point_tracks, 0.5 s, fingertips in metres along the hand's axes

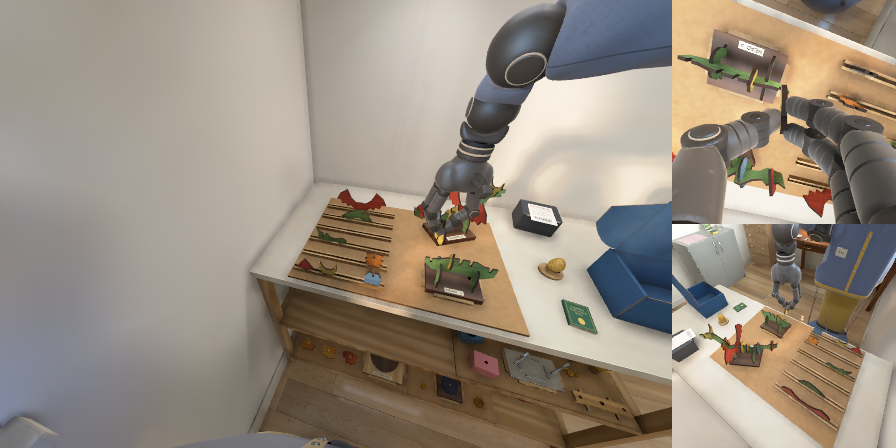R 268 2 559, -1 76 65, -100 -2 1, 0, tips 0 -12 176, 15 10 177, -15 10 178. Base. Camera 580, 0 -77 -64
0: (460.2, 181.2, 0.481)
1: (446.3, 223.8, 0.558)
2: (438.3, 223.6, 0.559)
3 thumb: (0.000, -0.012, 0.176)
4 index: (0.015, 0.010, 0.177)
5 middle: (-0.015, 0.010, 0.178)
base: (0.000, 0.000, 0.000)

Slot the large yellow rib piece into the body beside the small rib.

0: (492.2, 201.4, 0.491)
1: (474.9, 241.2, 0.566)
2: (466.4, 239.6, 0.570)
3 thumb: (0.000, 0.015, 0.160)
4 index: (0.015, -0.011, 0.167)
5 middle: (-0.015, -0.014, 0.166)
